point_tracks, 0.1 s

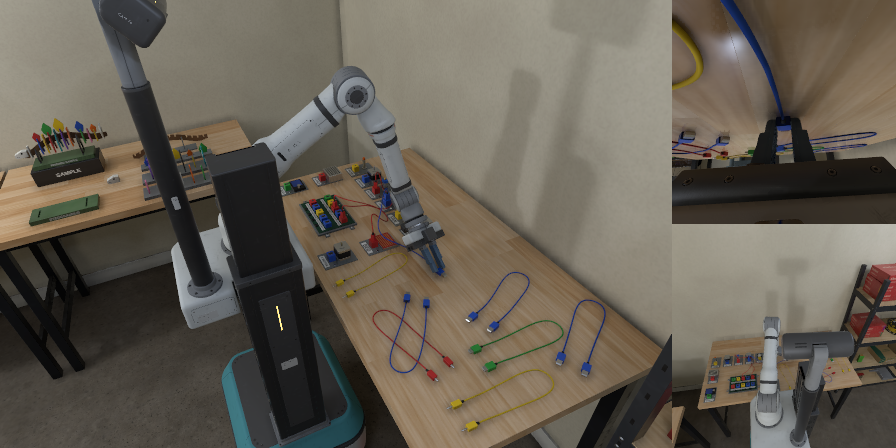R 296 124 1292, 42 91 -9, 86 -36 37, 16. Base. Camera 910, -7 -80 -60
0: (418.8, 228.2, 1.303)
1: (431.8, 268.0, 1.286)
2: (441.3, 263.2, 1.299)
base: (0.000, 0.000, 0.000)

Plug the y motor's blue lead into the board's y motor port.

0: (419.0, 225.6, 1.297)
1: (434.1, 264.4, 1.282)
2: (439.5, 261.7, 1.290)
